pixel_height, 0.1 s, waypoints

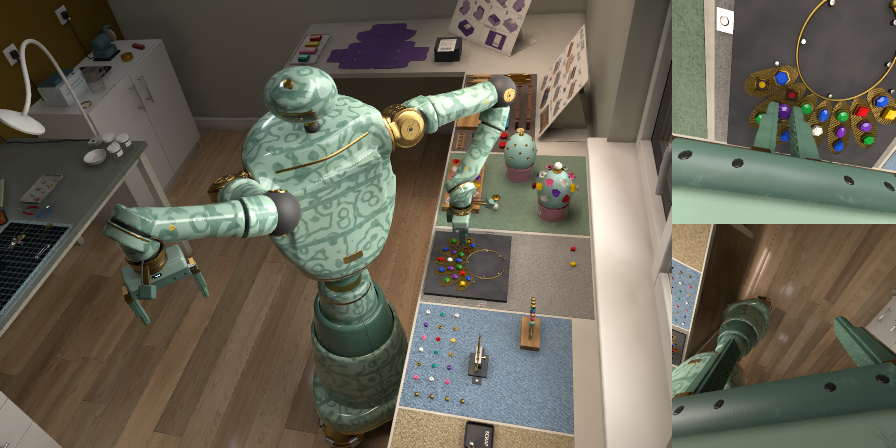R -453 812 695, 0 100 0, -90 0 -44, 110. L 191 1331 1287, 4 100 -1, -26 0 -97, 14. Base. Camera 1397, -11 68 72, 99 16 0

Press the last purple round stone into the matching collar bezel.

R174303584500500500500 L459235060501501500486 B500500500
